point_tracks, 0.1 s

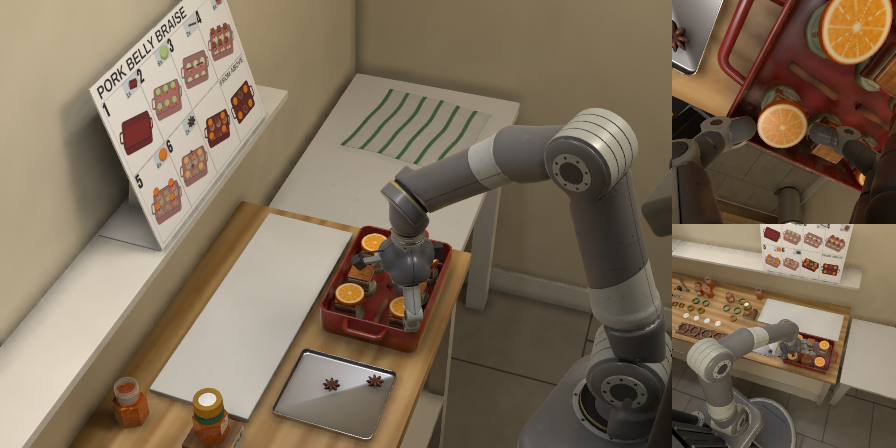R 129 154 1836, 1 73 69, -17 -68 72, 54, tips 0 -42 165, 30 116 165, 0 36 162, -30 118 163. Base. Camera 1376, -1 -76 -65
0: (405.5, 259.7, 1.753)
1: (407.0, 318.4, 1.809)
2: (398.5, 289.7, 1.862)
3: (0.000, -0.042, 0.165)
4: (0.030, 0.116, 0.165)
5: (0.000, 0.036, 0.162)
6: (-0.030, 0.118, 0.163)
base: (0.000, 0.000, 0.000)

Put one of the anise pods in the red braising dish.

0: (405.6, 258.9, 1.751)
1: (407.5, 319.2, 1.804)
2: (397.9, 286.4, 1.864)
3: (0.000, -0.045, 0.170)
4: (0.030, 0.123, 0.160)
5: (0.000, 0.042, 0.172)
6: (-0.030, 0.123, 0.159)
